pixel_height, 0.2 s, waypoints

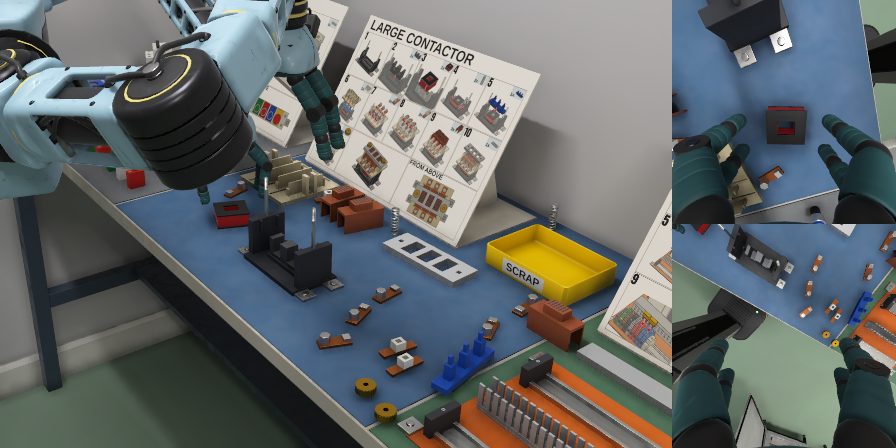R -56 391 969, -1 100 0, 92 1 -39, 112, tips 19 -66 131, 19 66 131, -19 66 131, -19 -66 131. L -155 621 1291, 3 100 -7, -96 1 -27, 78, tips 19 47 131, 19 -47 131, -19 -47 131, -19 47 131. Base. Camera 681, 1 47 88, 100 -3 0

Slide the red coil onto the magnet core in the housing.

R280133290t500500500i500500500m500500500r500500500 L230192052500501500501i500500500m500500500r500500499 B500500500
